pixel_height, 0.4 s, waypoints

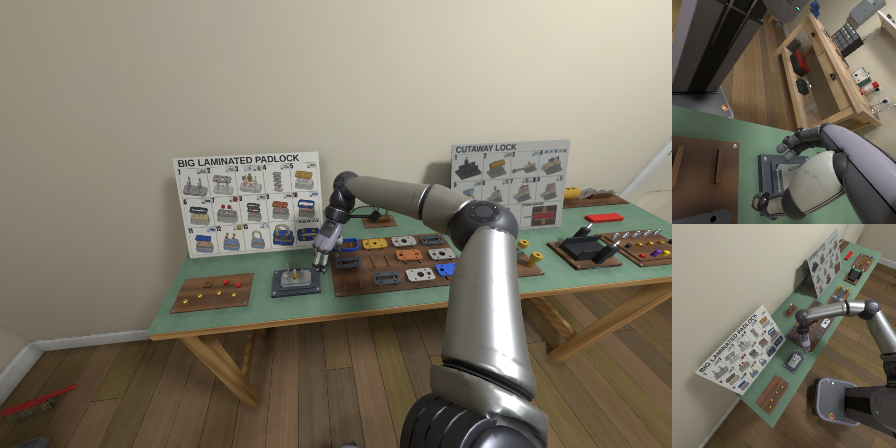R -15 460 395, 2 100 1, -59 3 -80, 49, tips 12 9 104, 20 70 105, 5 70 105, -8 34 55. Base. Head -32 40. Camera 542, 0 64 77, 100 0 0

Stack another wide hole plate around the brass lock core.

R357263072501588502501t500501500i500500500m500499500r500500500 B500500500 E501500
